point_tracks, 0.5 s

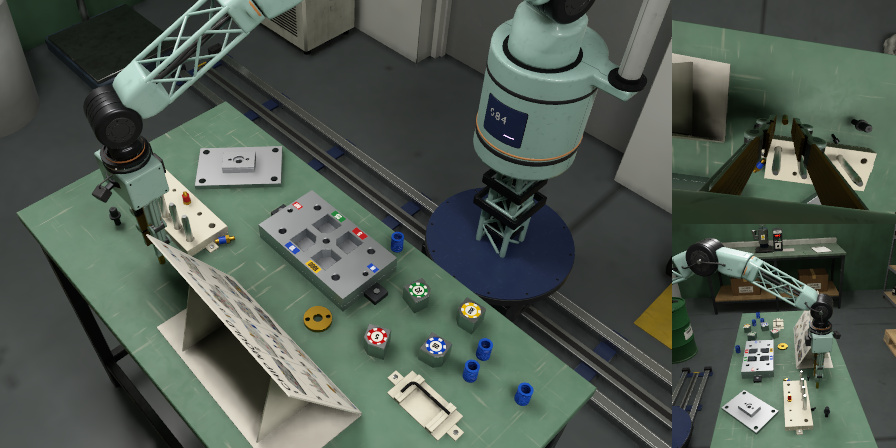R -386 34 1470, 3 66 75, -68 -54 50, 32. Base. Camera 1198, -1 -66 -75
0: (141.3, 200.2, 1.381)
1: (161.4, 245.4, 1.457)
2: (148.1, 232.1, 1.484)
base: (0.000, 0.000, 0.000)

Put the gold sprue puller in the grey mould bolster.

0: (141.9, 202.5, 1.385)
1: (160.9, 247.6, 1.462)
2: (147.7, 234.1, 1.488)
